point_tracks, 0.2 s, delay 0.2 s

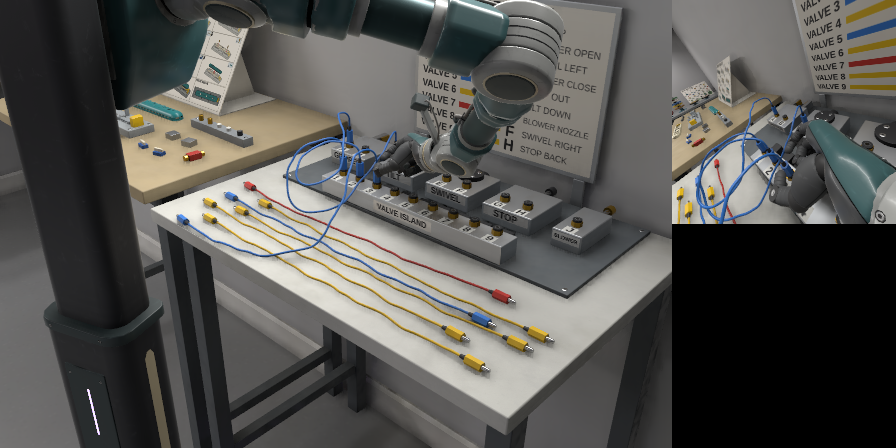R 78 -111 1307, -78 37 50, 29 -48 83, 15, tips 17 26 107, 17 68 108, 6 43 74, -10 41 65, -21 39 58. Base. Camera 600, -2 -89 -46
0: (429.7, 137.3, 1.247)
1: (373.7, 168.5, 1.292)
2: (378.2, 160.9, 1.321)
3: (0.017, 0.026, 0.107)
4: (0.017, 0.068, 0.108)
5: (0.006, 0.043, 0.074)
6: (-0.010, 0.041, 0.065)
7: (-0.021, 0.039, 0.058)
base: (0.000, 0.000, 0.000)

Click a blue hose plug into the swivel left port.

0: (426.5, 93.5, 1.238)
1: (372.0, 133.6, 1.250)
2: (370.0, 126.8, 1.280)
3: (0.017, 0.026, 0.106)
4: (0.017, 0.067, 0.108)
6: (-0.010, 0.040, 0.066)
7: (-0.022, 0.039, 0.058)
